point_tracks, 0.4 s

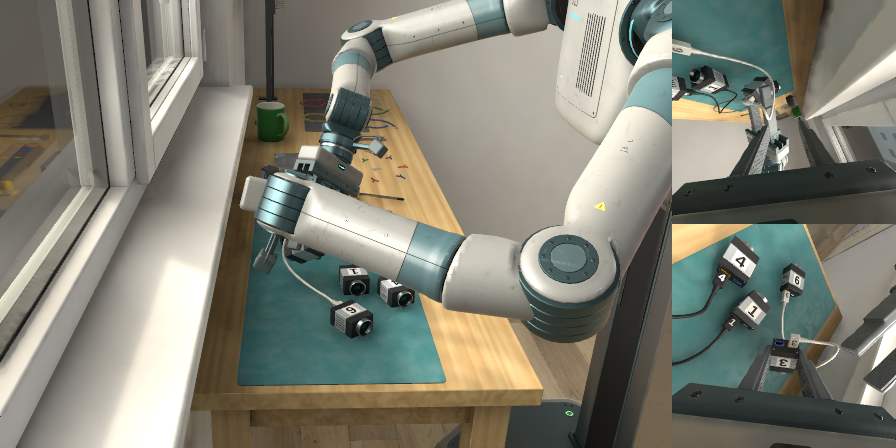R -52 41 1207, -29 94 -17, -61 -32 -72, 44. L -77 -39 1124, -7 -7 100, -97 -24 -8, 53. Base. Camera 611, 3 -91 -42
0: (325.2, 182.1, 1.227)
1: (316.5, 251.9, 1.230)
2: (292.8, 241.2, 1.183)
10: (287.7, 201.1, 1.005)
11: (265.5, 193.1, 1.121)
12: (309.6, 204.0, 1.127)
base: (0.000, 0.000, 0.000)

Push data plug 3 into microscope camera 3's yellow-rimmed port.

0: (331.0, 182.6, 1.211)
1: (308.2, 240.5, 1.265)
2: (296.9, 244.3, 1.215)
10: (272.1, 168.1, 1.063)
11: (261.8, 186.5, 1.185)
12: (291.5, 220.5, 1.159)
